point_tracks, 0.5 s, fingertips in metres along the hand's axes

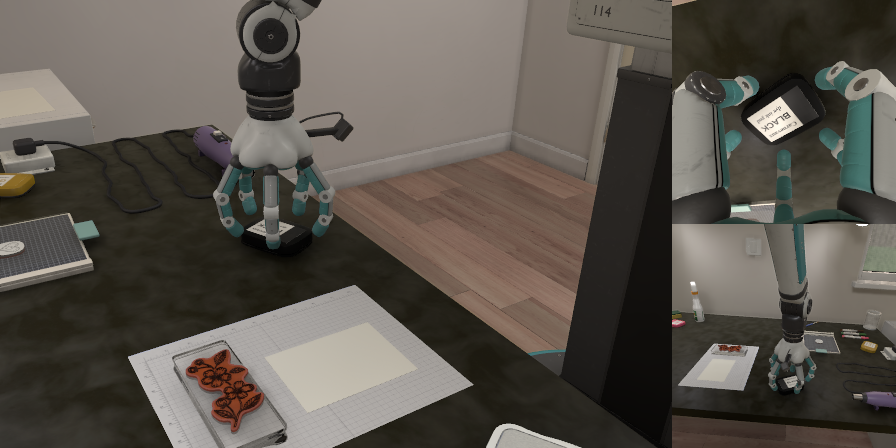R -83 -5 896, -1 90 44, -55 37 -75, 88, tips 0 -53 147, 58 -19 147, 30 41 147, -30 41 147, -58 -19 147. Camera 428, 0 -90 -44
0: (270.5, 134.9, 0.842)
1: (297.4, 205.5, 0.936)
2: (248.0, 234.4, 0.855)
3 thumb: (0.000, -0.053, 0.147)
4 index: (0.058, -0.019, 0.147)
5 middle: (0.030, 0.041, 0.147)
6 ring: (-0.030, 0.041, 0.147)
7 little: (-0.058, -0.019, 0.147)

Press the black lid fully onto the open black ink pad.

0: (270.5, 145.2, 0.848)
1: (297.9, 214.2, 0.942)
2: (249.0, 244.1, 0.861)
3 thumb: (0.000, -0.054, 0.147)
